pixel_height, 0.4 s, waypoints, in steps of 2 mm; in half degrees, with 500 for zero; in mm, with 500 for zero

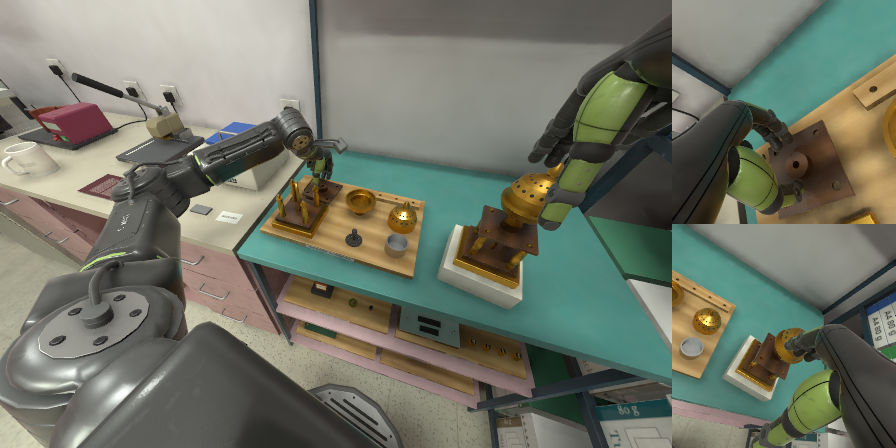R 211 131 186, 0 100 0, 50 0 87, 96, tips 15 -12 123, 21 106 124, 4 106 125, -13 107 122, -28 104 102. L -42 400 567, -1 100 1, -35 0 -94, 42, tips 15 -19 124, 24 -76 125, 7 -75 125, -10 -40 66, -21 -39 60. Camera 1326, 0 72 69, 100 0 0

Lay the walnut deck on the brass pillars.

R547179598500500500500 L321182458500500500491t500496501i500505500m500505500r500500500l500500500
